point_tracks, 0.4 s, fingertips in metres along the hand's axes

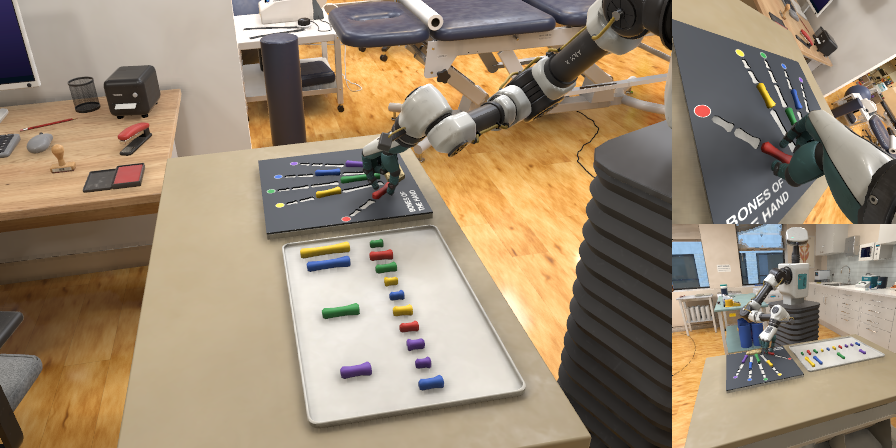R 97 -79 1318, 11 81 58, -75 -32 58, 12, tips 15 27 124, 15 65 125, 7 44 68, -10 40 61, -22 40 55. Base. Camera 1458, -6 -85 -52
0: (377.6, 134.1, 1.248)
1: (387.7, 187.4, 1.308)
2: (375.5, 183.0, 1.327)
3 thumb: (0.015, 0.027, 0.124)
4 index: (0.015, 0.065, 0.125)
5 middle: (0.007, 0.044, 0.068)
6 ring: (-0.010, 0.040, 0.061)
7 little: (-0.022, 0.040, 0.055)
base: (0.000, 0.000, 0.000)

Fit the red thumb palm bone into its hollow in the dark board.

0: (377.4, 127.9, 1.232)
1: (387.6, 182.0, 1.292)
2: (375.0, 178.0, 1.310)
3 thumb: (0.015, 0.028, 0.124)
5 middle: (0.006, 0.043, 0.074)
6 ring: (-0.010, 0.040, 0.063)
7 little: (-0.021, 0.039, 0.059)
